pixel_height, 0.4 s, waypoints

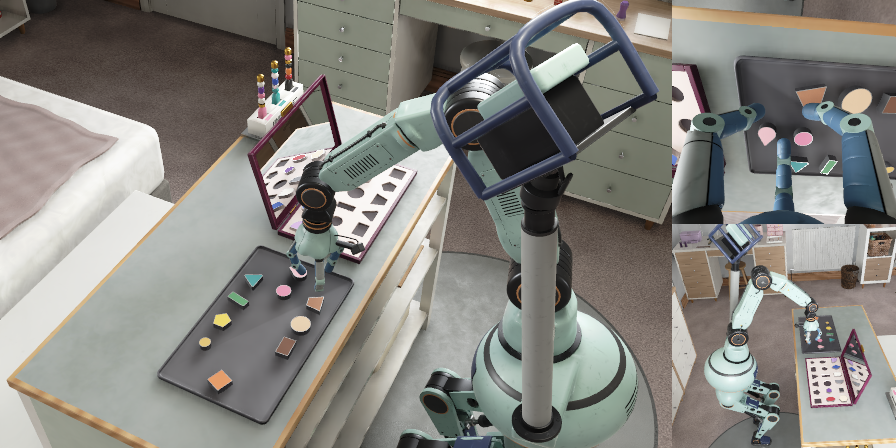R -15 1207 1112, -1 100 1, -79 0 -62, 49, tips 0 -33 147, 28 16 147, -28 16 146. Base. Camera 1272, 2 69 72, 100 -2 0

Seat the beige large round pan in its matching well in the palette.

R300312054499498500501t500500500i500500499m501500500 B500500500
